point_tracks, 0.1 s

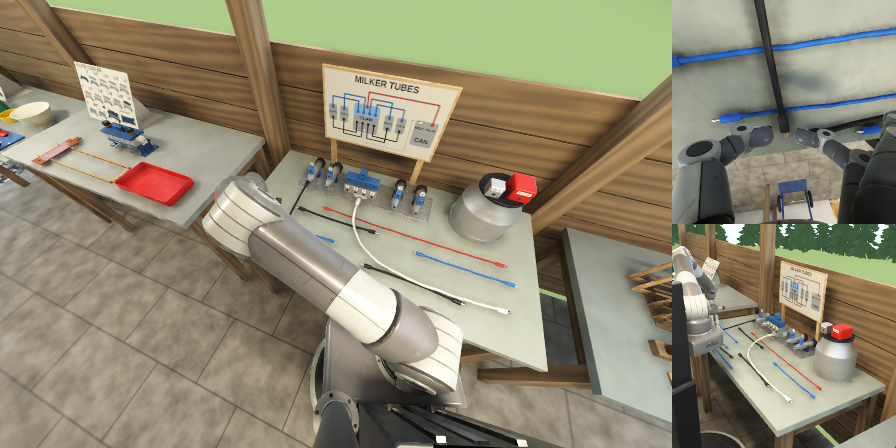R -265 57 940, 3 62 78, 85 40 -35, 25, tips 0 -25 157, 30 124 157, 0 23 160, -30 122 159. Base. Head 2 56. Camera 863, 0 -56 -83
0: (263.9, 218.4, 0.847)
1: (268.0, 234.4, 0.948)
2: (276.0, 238.9, 0.932)
3: (0.000, -0.025, 0.157)
4: (0.030, 0.124, 0.157)
5: (0.000, 0.023, 0.160)
6: (-0.030, 0.122, 0.159)
base: (0.000, 0.000, 0.000)
head: (0.035, 0.978)

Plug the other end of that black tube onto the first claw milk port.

0: (264.1, 219.0, 0.849)
1: (268.0, 235.0, 0.950)
2: (276.0, 239.5, 0.935)
6: (-0.030, 0.126, 0.156)
head: (0.035, 0.976)
